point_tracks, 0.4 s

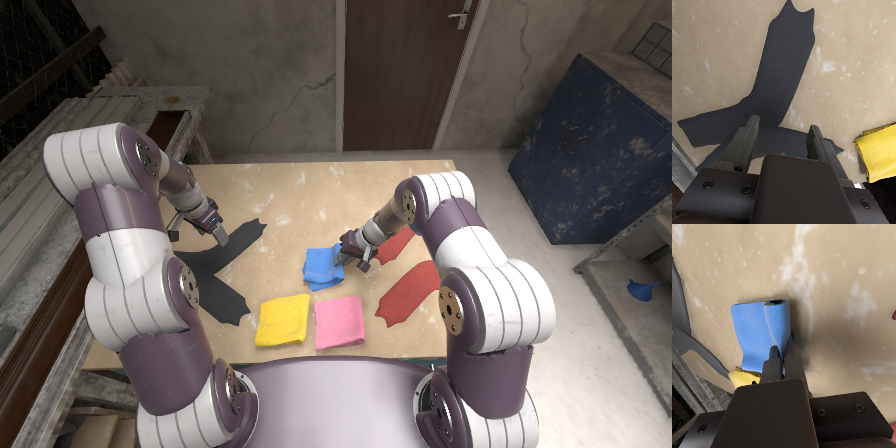R 10 111 850, -54 53 66, 84 33 42, 8. L -336 30 789, 0 55 84, 87 41 -27, 62. Base. Head 0 52. Camera 1599, 0 -62 -79
0: (362.9, 240.8, 0.771)
1: (334.5, 259.3, 0.844)
2: (342.4, 261.9, 0.856)
10: (194.4, 208.2, 0.689)
11: (223.9, 240.4, 0.778)
12: (201.4, 227.8, 0.800)
base: (0.000, 0.000, 0.000)
head: (-0.001, 0.906)

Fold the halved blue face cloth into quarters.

0: (363.7, 242.5, 0.774)
1: (336.3, 260.8, 0.850)
2: (343.1, 263.0, 0.860)
